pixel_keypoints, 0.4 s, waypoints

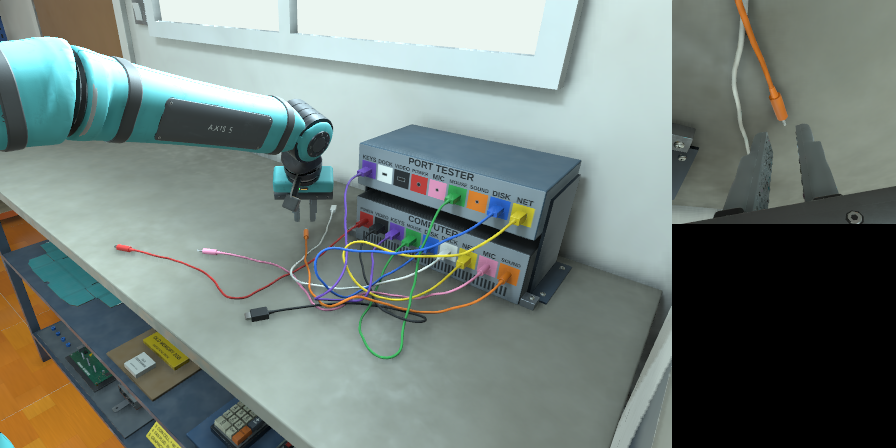R -64 -19 922, -3 61 79, -100 1 -4, 21. Base. Camera 465, 1 -89 -46

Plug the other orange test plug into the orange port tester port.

R468453523478508521459510520 B500500500
